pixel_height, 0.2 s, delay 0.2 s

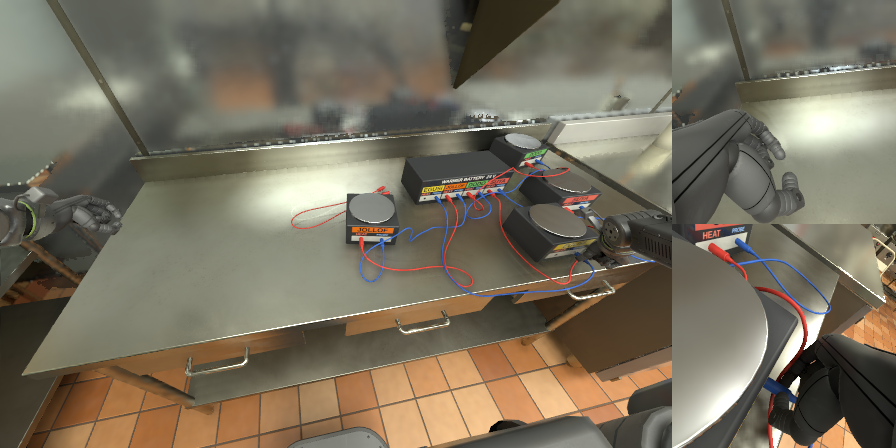R 673 539 398, -17 97 15, 97 14 18, 0, tips 14 30 90, 15 46 92, 6 38 53, -9 36 47, -18 35 42. L -445 353 358, 47 84 29, 50 2 -87, 8, tips 15 -25 90, 15 -54 91, 6 -36 62, -8 -34 55, -18 -33 50. Base. Head -10 45. Camera 563, 0 71 71, 100 0 0

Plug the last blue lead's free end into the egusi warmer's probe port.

R582261024500500500505t501497500i500507499m500498508r500498508l500498507 L122222209500500500501t500501500i500500500m500500499r500500500l501500500 B500500501
